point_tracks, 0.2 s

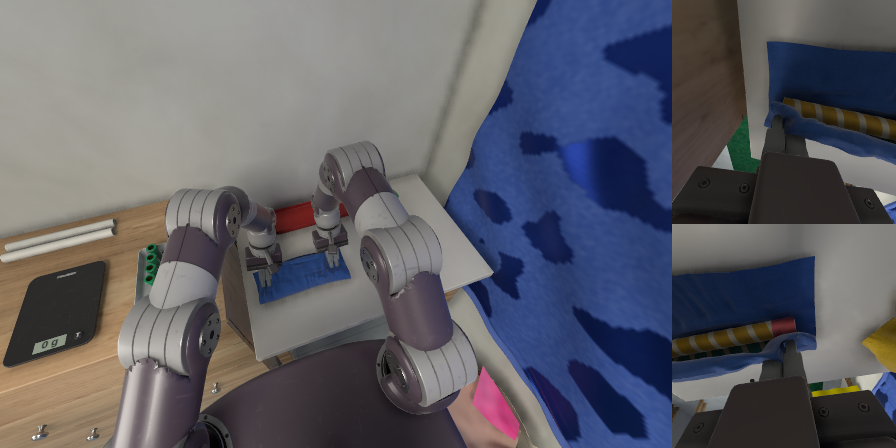R -9 117 878, 8 78 62, 94 -26 20, 6. L -209 168 835, -9 80 59, 95 -11 29, 6. Base. Head -20 52. Camera 825, 0 -61 -79
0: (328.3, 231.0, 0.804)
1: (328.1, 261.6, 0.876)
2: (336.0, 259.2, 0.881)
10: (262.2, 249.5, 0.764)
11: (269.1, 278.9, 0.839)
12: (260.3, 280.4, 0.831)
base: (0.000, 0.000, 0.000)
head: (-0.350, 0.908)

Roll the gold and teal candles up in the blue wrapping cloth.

0: (328.6, 231.2, 0.813)
1: (329.0, 261.2, 0.885)
2: (335.7, 259.2, 0.890)
10: (261.4, 250.4, 0.773)
11: (267.9, 279.5, 0.847)
12: (260.2, 280.8, 0.840)
